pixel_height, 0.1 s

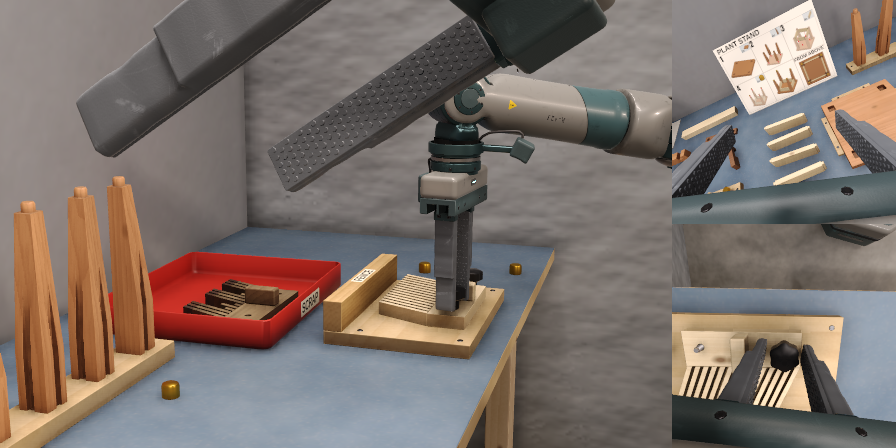R 151 340 1178, 0 100 0, -44 0 -90, 44. L -49 46 402, -80 55 25, 44 24 86, 128. Base. Camera 397, 0 20 98, 100 0 0

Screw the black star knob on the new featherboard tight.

R451294056500465500460 L221139350500500500500 B500500500
